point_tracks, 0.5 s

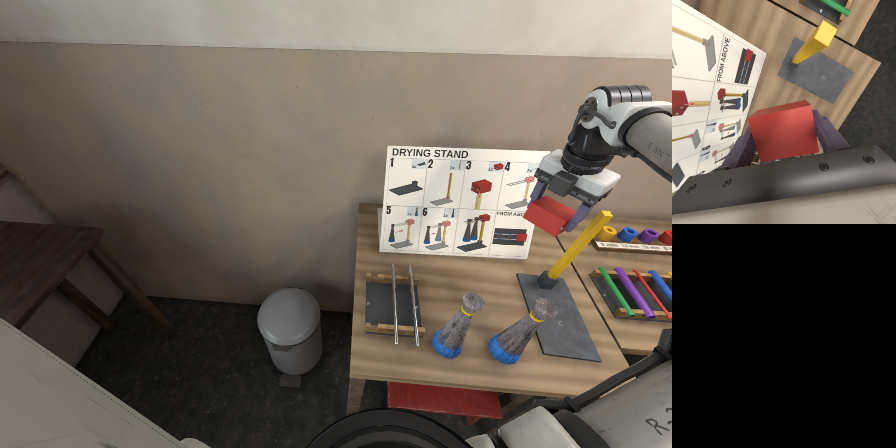R 445 -20 616, 9 70 71, 52 58 -63, 70. Base. Camera 685, 0 -70 -71
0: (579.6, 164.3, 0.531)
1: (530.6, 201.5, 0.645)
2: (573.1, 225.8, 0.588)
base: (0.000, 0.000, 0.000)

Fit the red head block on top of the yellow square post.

0: (598.2, 143.5, 0.512)
1: (555.5, 185.6, 0.624)
2: (584.6, 210.3, 0.566)
